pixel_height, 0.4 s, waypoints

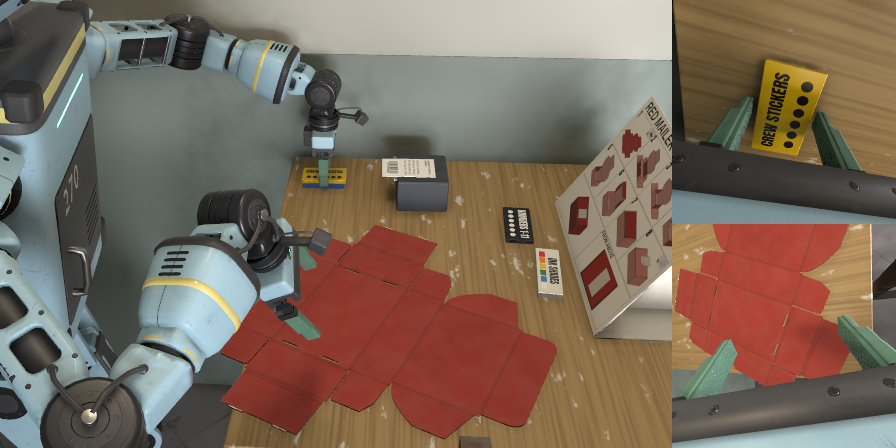R -48 711 827, 41 87 28, 6 28 -96, 110. L -36 891 1473, -1 100 1, -5 1 -100, 65. Base. Camera 917, -1 58 82, 100 1 0

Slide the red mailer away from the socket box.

R308295206 L324170028500500500512 B500500500
